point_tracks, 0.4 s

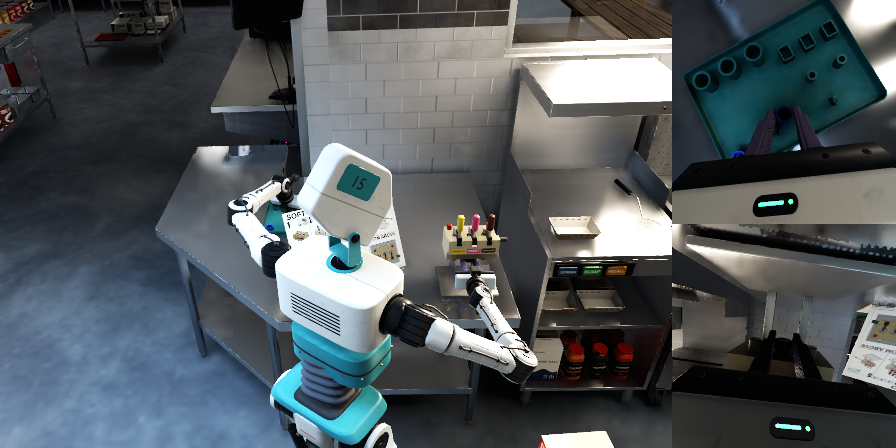R 468 129 2077, 6 -41 91, -100 0 6, 31. L -164 -14 2455, 20 54 82, 92 20 -35, 34. Base. Camera 1397, -4 -83 -56
0: (472.7, 276.2, 1.968)
1: (474.6, 259.5, 2.076)
2: (460.1, 259.4, 2.079)
10: (288.3, 203.4, 2.357)
11: (301.7, 221.0, 2.446)
12: (290.1, 218.5, 2.465)
base: (0.000, 0.000, 0.000)

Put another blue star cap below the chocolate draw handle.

0: (482.8, 275.7, 1.968)
1: (473.2, 258.7, 2.079)
2: (461.8, 260.8, 2.072)
10: (288.2, 203.4, 2.357)
11: (297.9, 220.2, 2.451)
12: (293.6, 219.2, 2.458)
